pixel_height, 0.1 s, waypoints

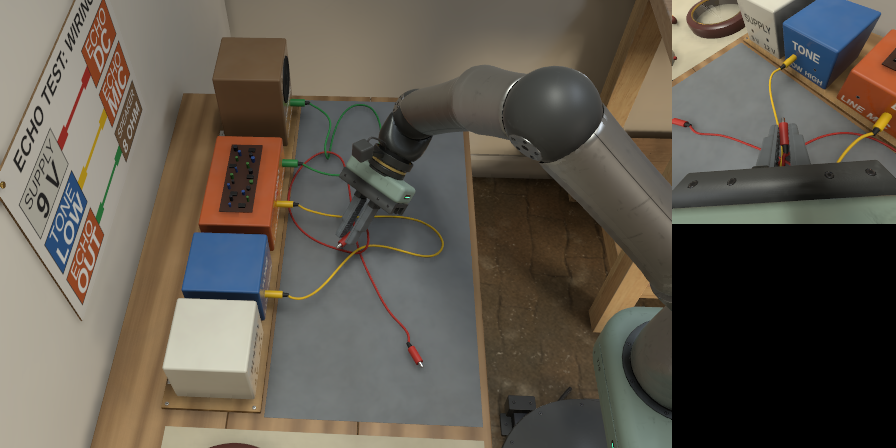R -4 940 666, -50 70 -51, -71 1 70, 11. Camera 1013, -2 81 59, 100 3 0

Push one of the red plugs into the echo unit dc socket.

R338213073500528500489
